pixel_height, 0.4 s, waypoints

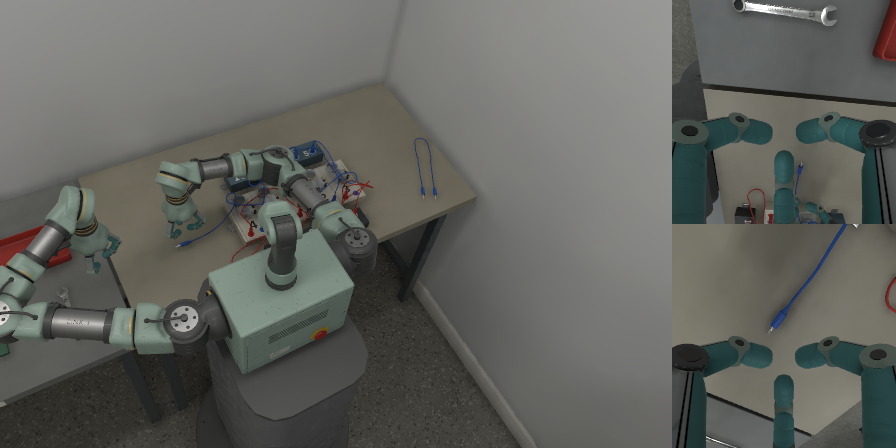R -279 1442 960, 0 100 0, 55 0 -84, 23, tips 0 -20 132, 17 10 132, -17 10 132. L -459 1353 788, 0 100 0, -91 0 41, 24, tips 0 20 133, 17 -10 132, -17 -10 133. Base. Camera 1540, 9 81 57, 99 -11 0

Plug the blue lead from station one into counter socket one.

R175237060501509501501t500500500i500500500m500500500 L097259186500500500501t500500500i500500501m500500500 B500500500
